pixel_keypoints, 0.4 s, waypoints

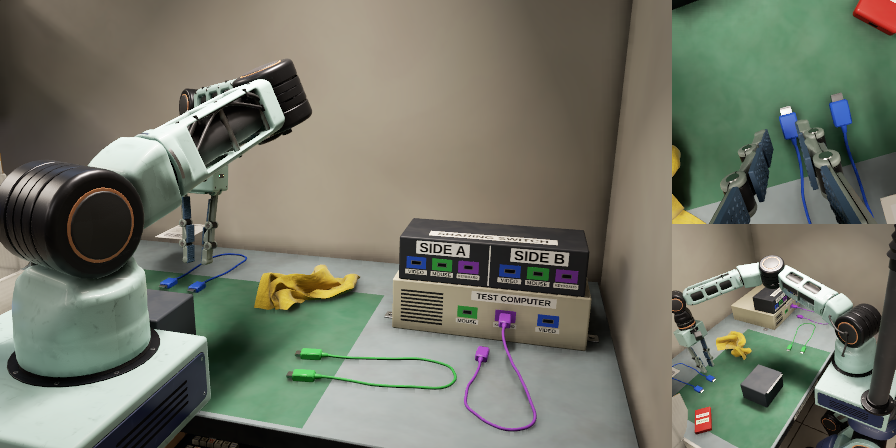R -270 56 1229, -5 99 12, -94 -8 33, 28. Base. Camera 1282, -1 -96 -27

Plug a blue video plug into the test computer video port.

R364491515376582515352577517 B500500500
